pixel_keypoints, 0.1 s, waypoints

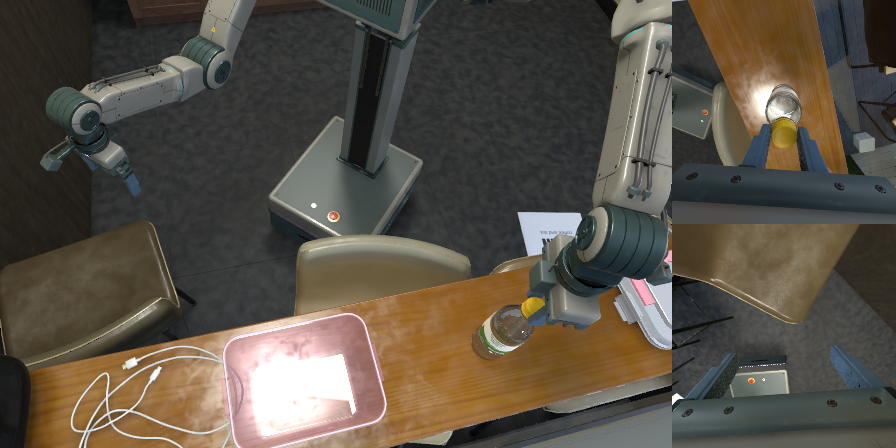R -487 -103 1039, -7 48 88, -85 -49 20, 110. L 296 121 697, -6 49 87, -16 86 -49, 31. Camera 1836, 7 -48 -87

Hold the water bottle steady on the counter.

R263390497309461485276427502 L768521398719591425716571404
